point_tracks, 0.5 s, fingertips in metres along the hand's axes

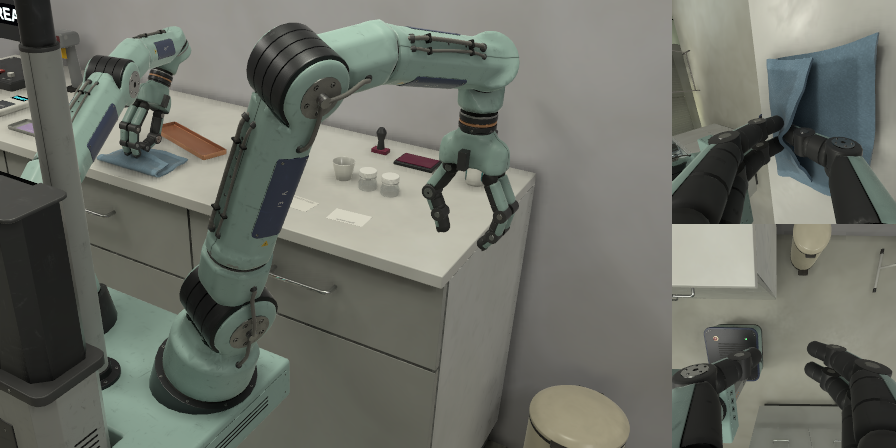R 218 6 1254, -2 88 47, 83 27 -48, 58, tips 0 -41 177, 15 39 178, -15 39 178. L -505 -189 1894, -31 95 -5, 41 18 89, 0, tips 0 10 177, 15 -9 179, -15 -9 179. Camera 766, 2 -89 -46
0: (472.4, 160.8, 1.198)
1: (443.8, 220.5, 1.273)
2: (486.4, 233.3, 1.235)
3 thumb: (0.000, -0.041, 0.177)
4 index: (0.015, 0.039, 0.178)
5 middle: (-0.015, 0.039, 0.178)
10: (150.5, 103.7, 1.900)
11: (138.0, 149.4, 1.903)
12: (132.9, 147.3, 1.885)
13 thumb: (0.000, 0.010, 0.177)
14 index: (0.015, -0.009, 0.179)
15 middle: (-0.015, -0.009, 0.179)

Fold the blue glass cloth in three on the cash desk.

0: (472.4, 160.8, 1.198)
1: (443.8, 220.6, 1.273)
2: (486.5, 233.4, 1.235)
10: (147.9, 92.2, 1.881)
11: (143.0, 139.5, 1.910)
12: (134.7, 138.4, 1.884)
13 thumb: (0.000, 0.015, 0.177)
14 index: (0.015, -0.014, 0.178)
15 middle: (-0.015, -0.014, 0.178)
